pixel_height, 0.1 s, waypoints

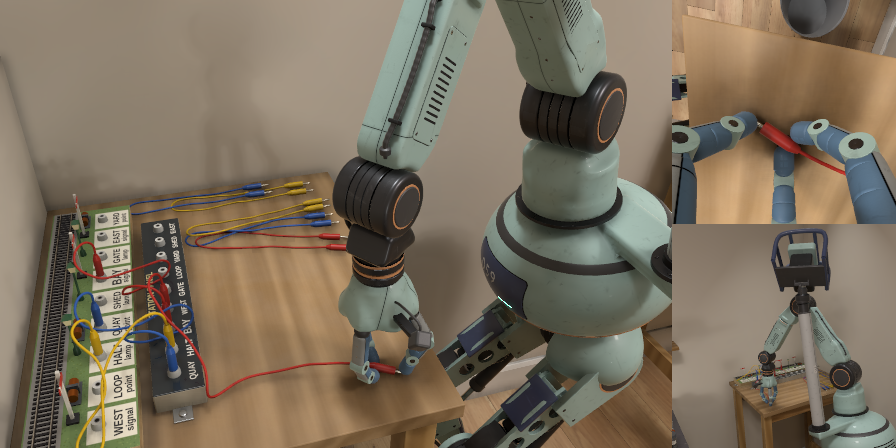R 57 596 575, 4 100 -1, -100 4 5, 26, tips 0 -34 146, 13 7 146, -12 7 146. Base. Camera 612, 0 55 83, 100 0 0

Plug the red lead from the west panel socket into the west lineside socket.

R377362017498500463499t500500500i500500500m501500500 B500500500
